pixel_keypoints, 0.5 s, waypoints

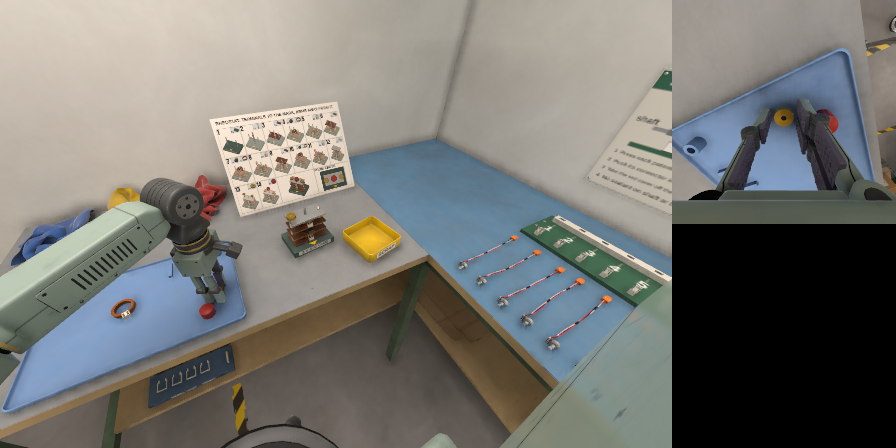R -273 148 584, 0 76 65, 2 65 -76, 33. Base. Camera 1318, 0 -76 -65

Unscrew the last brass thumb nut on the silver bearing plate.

R363535489384575491377604491 B500500500
